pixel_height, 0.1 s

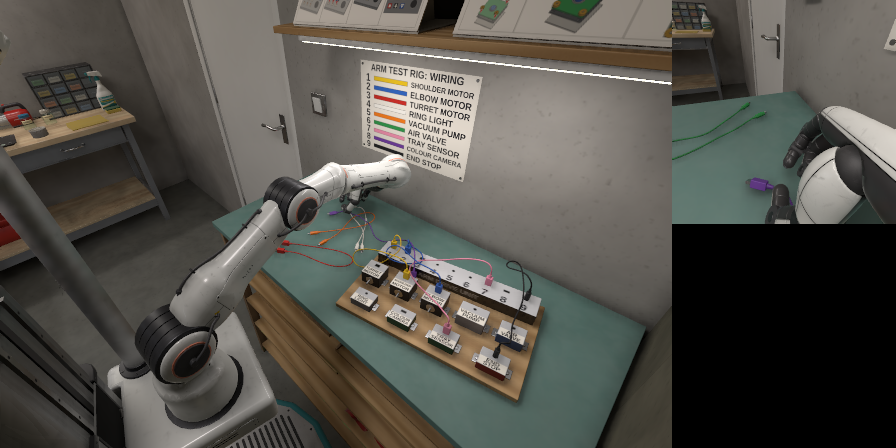R -25 697 1033, -54 84 -3, -12 -4 99, 13, tips 24 42 155, 24 92 157, 9 62 105, -14 57 94, -30 56 84. Base. Camera 731, -4 60 80, 100 7 0

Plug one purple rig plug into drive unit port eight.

R339207026501498500499t500500500i500499500m500500500r500500499l500500500 B500500500
